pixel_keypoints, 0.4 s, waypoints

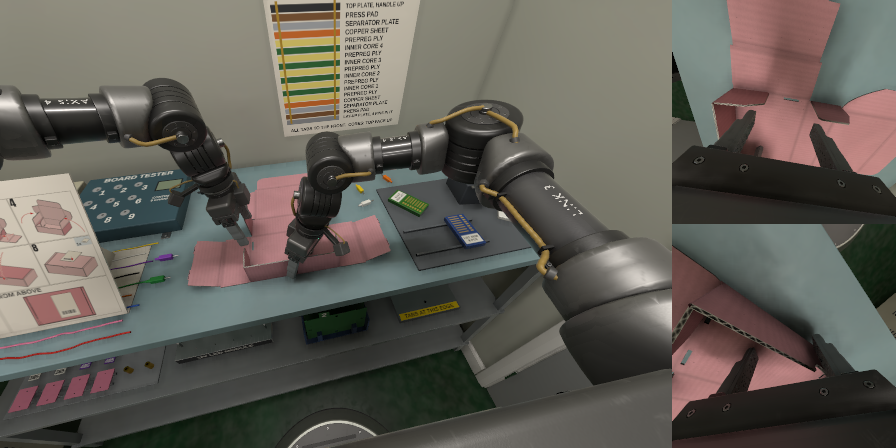R -86 90 625, -26 67 69, -40 58 -71, 76. L -219 8 609, 14 66 74, -15 -72 68, 76. Base. Head -10 47. Camera 538, 0 -68 -73

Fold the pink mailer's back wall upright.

R474508518474539510455575518 L391412596413452578409489586 B500500500
